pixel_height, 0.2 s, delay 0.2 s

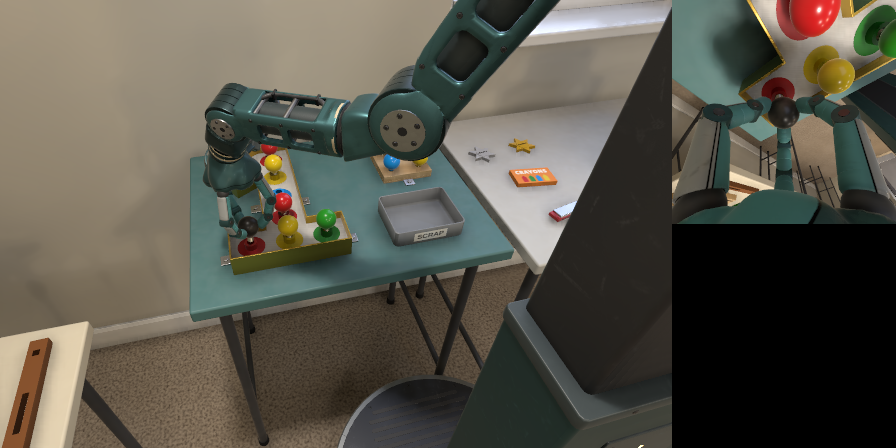R -168 549 588, 12 98 -13, 66 -17 -73, 32, tips 0 -25 152, 21 12 152, -20 12 152. Base. Camera 637, 0 68 73, 100 1 0

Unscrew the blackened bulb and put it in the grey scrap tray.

R246220096500500500485t500515493i482488490m517489491 B500500500
